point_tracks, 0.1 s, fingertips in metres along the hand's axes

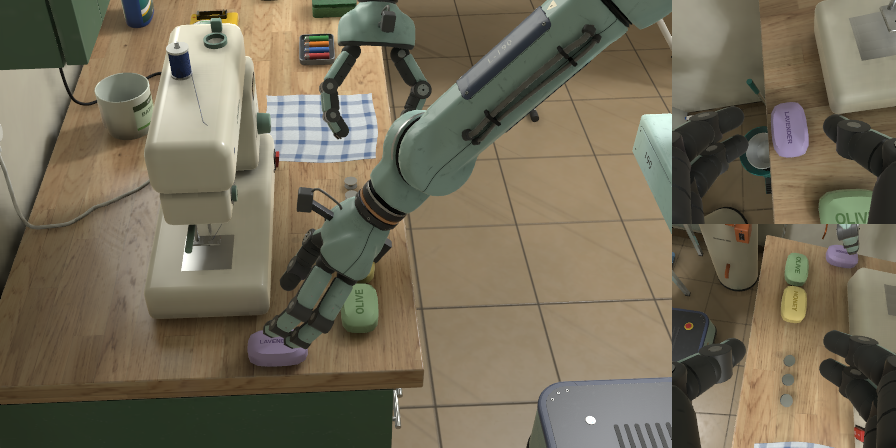R 54 -146 1240, -4 100 9, -99 -3 -11, 74, tips 0 -49 177, 15 47 178, -15 47 178. L -59 101 1064, -58 65 49, 2 -59 81, 75, tips 0 50 176, 15 -48 178, -15 -48 178. Camera 891, -3 -73 -68
0: (375.0, 42.0, 1.230)
1: (402.8, 125.5, 1.246)
2: (340.3, 123.0, 1.235)
3 thumb: (0.000, -0.049, 0.177)
4 index: (0.015, 0.047, 0.178)
5 middle: (-0.015, 0.047, 0.178)
10: (344.2, 242.3, 1.005)
11: (291.0, 278.4, 1.102)
12: (285.9, 328.1, 1.026)
13 thumb: (0.000, 0.050, 0.176)
14 index: (0.015, -0.048, 0.178)
15 middle: (-0.015, -0.048, 0.178)

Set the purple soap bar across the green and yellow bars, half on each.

0: (375.0, 42.2, 1.229)
1: (402.9, 125.7, 1.245)
2: (340.3, 123.3, 1.234)
5 middle: (-0.015, 0.049, 0.178)
10: (338.8, 249.1, 1.015)
11: (286.1, 285.0, 1.111)
12: (281.1, 334.6, 1.034)
14 index: (0.015, -0.047, 0.178)
15 middle: (-0.015, -0.047, 0.178)
